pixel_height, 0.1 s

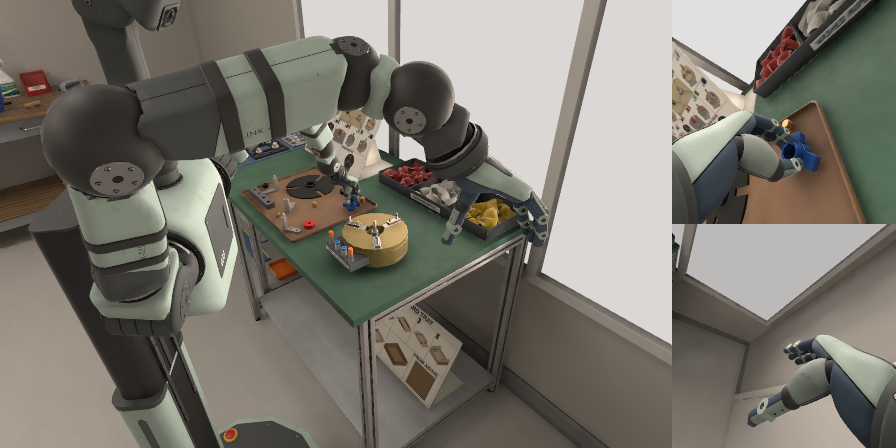R 165 304 427, 0 100 0, 100 0 6, 81, tips 13 -10 103, 18 89 104, 3 89 105, -11 90 102. L -1 722 1259, 0 100 0, -54 0 -84, 20, tips 13 -22 105, 20 -55 105, 5 -56 105, -8 -34 48. Base. Camera 762, -4 54 84, 100 7 0

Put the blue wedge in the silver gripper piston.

R488233458500500500500 L350196052500500500485t501490497i498505498m501505499r500499499 B500500500
